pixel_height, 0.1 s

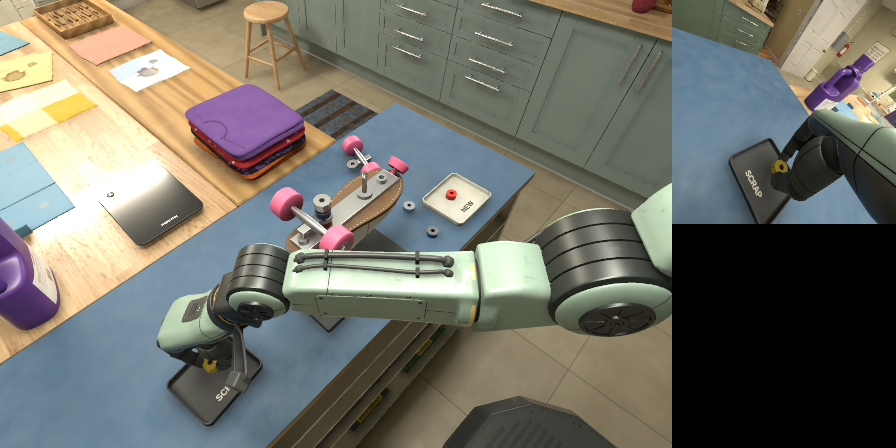R -219 626 251, 0 100 0, -99 0 16, 8, tips 20 37 149, 21 73 150, 8 54 76, -14 51 67. Camera 704, -2 76 64, 100 3 0

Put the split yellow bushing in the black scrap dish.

R209361073500500500492t501511497i502488496m500499501r500499500
